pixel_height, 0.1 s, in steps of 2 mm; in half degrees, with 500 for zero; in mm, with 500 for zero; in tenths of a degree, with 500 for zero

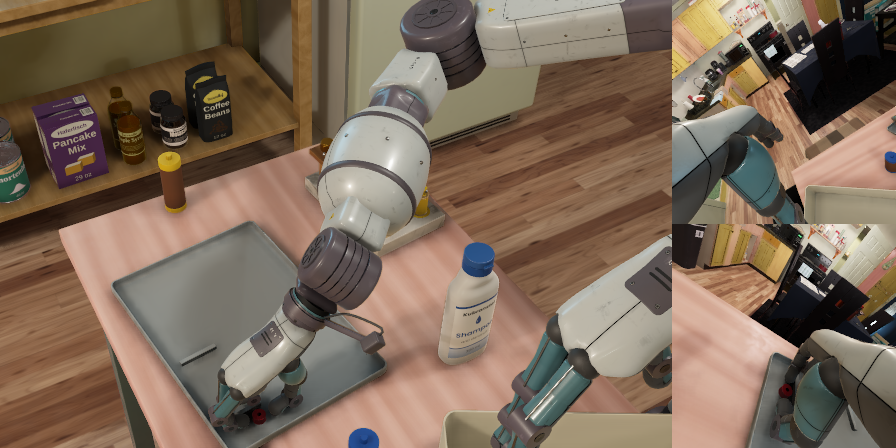R -90 1002 689, -7 100 -2, -89 -7 -46, 15, tips 24 34 133, 26 83 135, 9 54 93. L 204 555 396, 0 100 0, 88 0 47, 119, tips 22 14 152, 30 -130 154, 6 -130 154. Base. Camera 1886, 1 68 73, 100 -2 0

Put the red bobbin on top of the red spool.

R257417441500500500494t500504500i500495500m500500500 L587404665 B500500500
